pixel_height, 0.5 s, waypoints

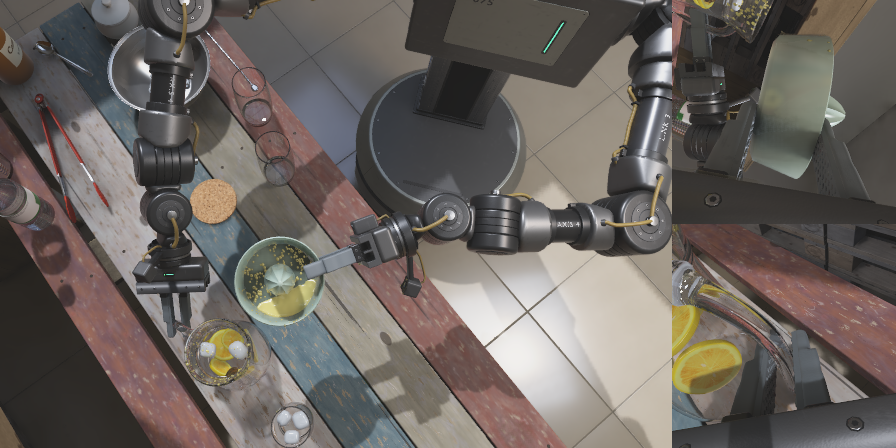R -265 973 74, 3 50 -87, -100 -1 -4, 14. L -33 820 149, -93 1 -36, 8 -96 -25, 42. Camera 1073, 0 97 26, 100 0 0

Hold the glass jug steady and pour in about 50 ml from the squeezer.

R178328101500500499518 L320266242497499500490
